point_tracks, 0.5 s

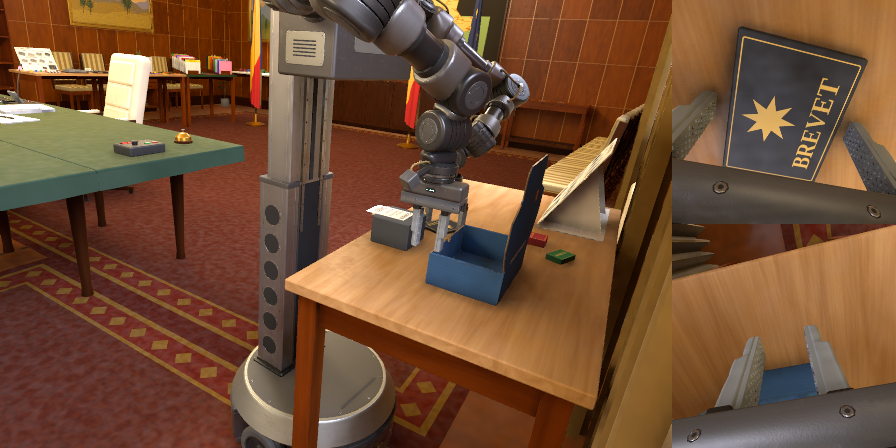R 173 34 860, -7 94 34, -85 -24 48, 35. L 328 -1 1388, -7 94 35, -61 -31 73, 110. Base. Camera 469, 7 -94 -35
0: (435.3, 179.2, 0.819)
1: (440.2, 244.4, 0.847)
2: (412.7, 237.0, 0.873)
10: (448.5, 184.8, 1.346)
11: (426.4, 216.2, 1.435)
12: (459.5, 229.5, 1.340)
base: (0.000, 0.000, 0.000)

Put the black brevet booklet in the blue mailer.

0: (435.4, 179.3, 0.819)
1: (440.2, 244.5, 0.847)
2: (412.8, 237.1, 0.873)
10: (448.5, 184.9, 1.346)
11: (429.5, 217.5, 1.426)
12: (456.2, 228.3, 1.350)
